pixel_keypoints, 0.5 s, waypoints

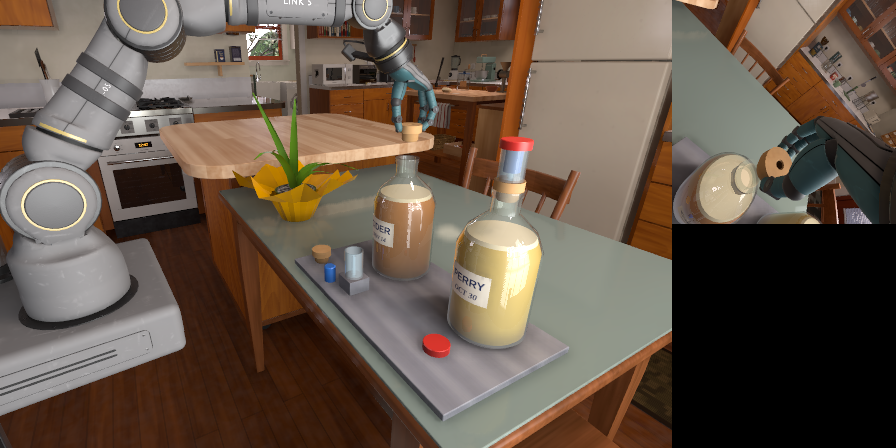R 139 -184 713, 1 92 39, 90 -18 40, 35, tips 13 14 105, 17 62 105, 3 61 105. Base. Camera 423, -1 -92 -39

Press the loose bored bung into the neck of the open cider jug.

R575276525562379524579375515t500517497i500490498m501494499 B500500500
